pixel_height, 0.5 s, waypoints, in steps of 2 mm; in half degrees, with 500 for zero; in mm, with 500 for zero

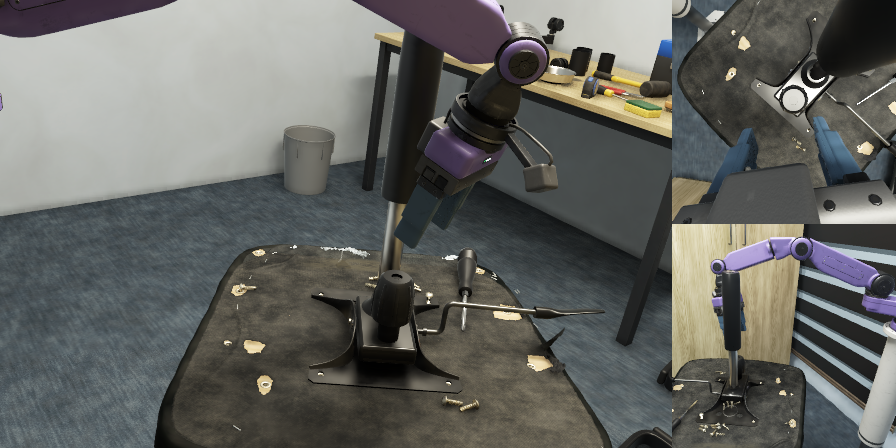R 134 320 705, -25 95 19, 60 0 80, 61. Camera 1247, 4 42 90, 99 -10 0

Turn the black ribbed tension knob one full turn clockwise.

R423251442502505503500
